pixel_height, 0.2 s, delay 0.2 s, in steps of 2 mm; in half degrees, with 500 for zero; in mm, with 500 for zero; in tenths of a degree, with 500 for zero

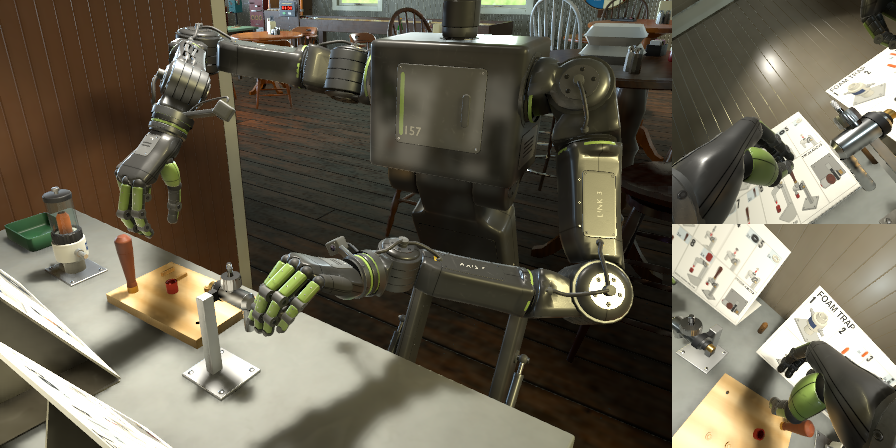R -288 345 767, 0 100 1, -56 1 -83, 38, tips 15 21 124, 24 73 125, 6 73 125, -10 40 66, -21 39 60. L -103 392 562, -68 51 -53, 40 86 31, 0, tips 15 -41 124, 21 -51 125, 4 -50 125, -12 -51 122, -28 -53 109. Base. Camera 1393, -1 42 91, 100 2 0

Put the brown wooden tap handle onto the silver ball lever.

R132216517501445500501t500499500i500500500m500500500r500500500l500500500 L260320500500500500500t501497499i500503499m500500500r500500500l500500500 B500500500
